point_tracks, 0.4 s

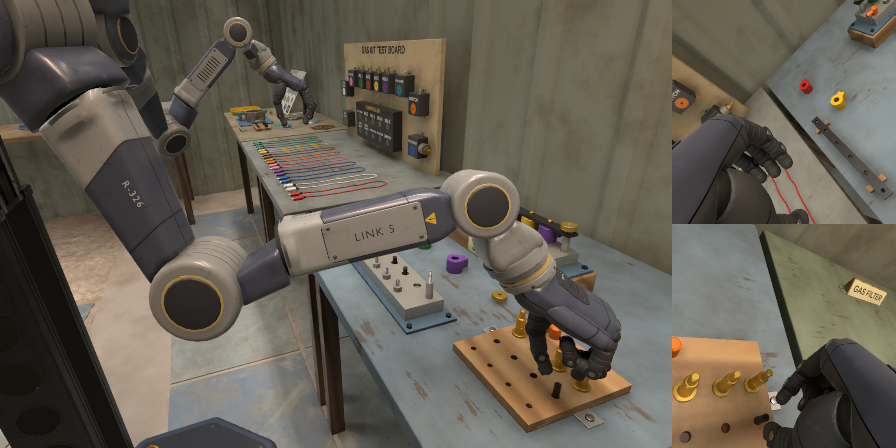R 268 170 477, 6 91 41, 94 8 -32, 9, tips 15 30 124, 16 64 125, 7 44 74, -10 40 66, -21 39 59. L -105 -268 1036, 5 91 41, -99 11 -12, 39, tips 15 -20 124, 21 -75 125, 4 -74 125, -12 -75 122, -27 -77 109. Base. Camera 425, -5 -91 -41
0: (581.1, 279.7, 0.428)
1: (548.1, 364.1, 0.481)
2: (575.4, 368.9, 0.472)
3: (0.015, 0.030, 0.124)
4: (0.016, 0.064, 0.125)
5: (0.007, 0.044, 0.074)
6: (-0.010, 0.040, 0.066)
7: (-0.021, 0.039, 0.059)
10: (289.3, 69.2, 0.987)
11: (282.4, 119.9, 1.032)
12: (305.5, 118.0, 1.039)
13: (0.015, -0.020, 0.124)
14: (0.021, -0.075, 0.125)
15: (0.004, -0.074, 0.125)
16: (-0.012, -0.075, 0.122)
17: (-0.027, -0.077, 0.109)
base: (0.000, 0.000, 0.000)

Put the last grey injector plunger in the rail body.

0: (580.9, 281.2, 0.429)
1: (548.0, 365.2, 0.483)
2: (575.1, 369.9, 0.473)
4: (0.015, 0.064, 0.125)
5: (0.007, 0.044, 0.075)
7: (-0.021, 0.039, 0.060)
10: (289.3, 69.2, 0.986)
11: (282.4, 119.9, 1.032)
12: (305.5, 118.0, 1.039)
17: (-0.027, -0.078, 0.109)
